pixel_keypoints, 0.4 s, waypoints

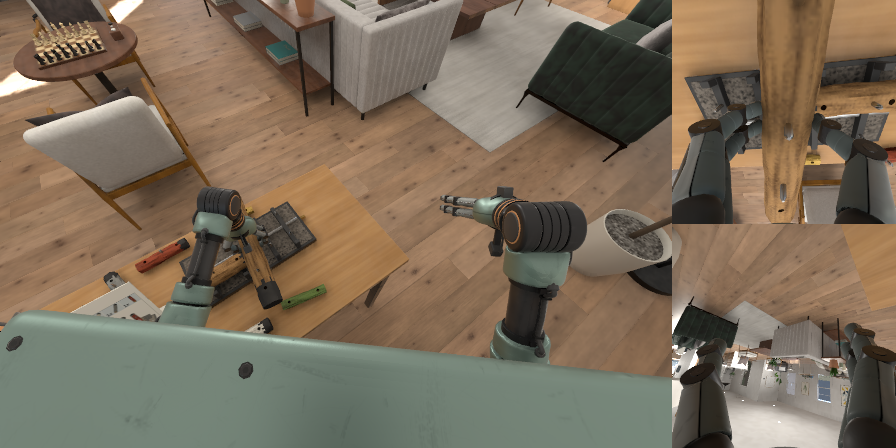R 324 -46 568, 19 -22 96, -98 -2 19, 126, tips 0 -75 146, 12 74 147, -12 74 147. L -260 64 766, -1 47 88, -89 41 -22, 50, tips 0 37 145, 12 -29 147, -12 -29 147. Base. Camera 847, 0 -50 -87

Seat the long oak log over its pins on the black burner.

R666483500678469500608468500 L394486544404525532413504542t500469491i500526492m500526492 B500500500
